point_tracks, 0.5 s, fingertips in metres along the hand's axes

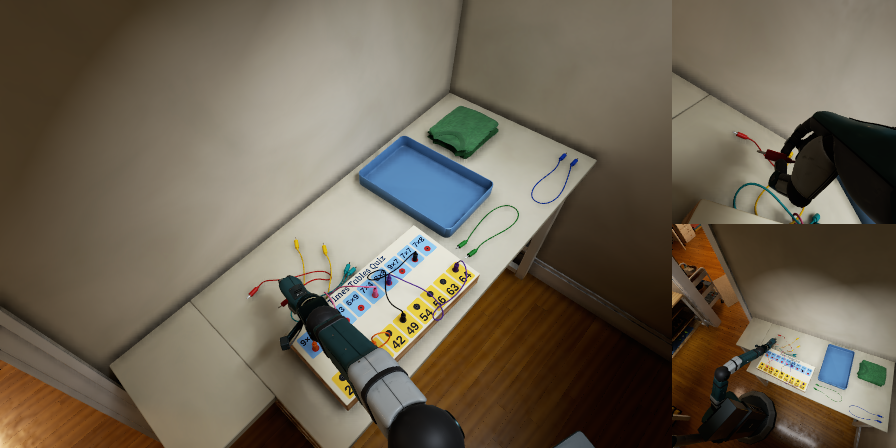R -116 191 1101, -14 37 92, -46 -85 27, 1, tips 18 35 106, 19 57 107, 7 45 63. Base. Camera 1098, -8 -61 -79
0: (291.2, 287.3, 0.990)
1: (291.0, 302.0, 1.098)
2: (287.4, 294.5, 1.104)
3 thumb: (0.018, 0.035, 0.106)
4 index: (0.019, 0.057, 0.107)
5 middle: (0.007, 0.045, 0.063)
base: (0.000, 0.000, 0.000)

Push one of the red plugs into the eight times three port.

0: (314.8, 301.4, 0.942)
1: (327.3, 297.4, 1.059)
2: (320.8, 292.1, 1.062)
3 thumb: (0.020, 0.050, 0.097)
4 index: (0.022, 0.042, 0.098)
